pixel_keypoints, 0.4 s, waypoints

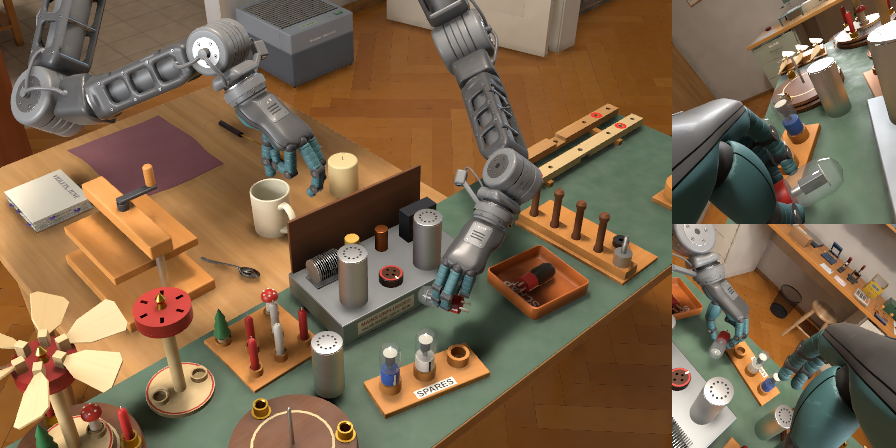R -66 -72 1266, 5 80 60, 80 32 -50, 71, tips 15 4 125, 24 90 125, 6 90 126, -10 40 66. L 183 119 1358, -19 85 49, 50 -35 79, 24, tips 14 -25 124, 24 -65 125, 6 -63 125, -10 -41 58. Base. Camera 1770, -4 -79 -61

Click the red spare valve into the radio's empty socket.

R449325500432415501480443499t500500500i500501500m500500500r500500500 L630510497615597493607608501t503483495i499510497m500506498r500499498 B500500500
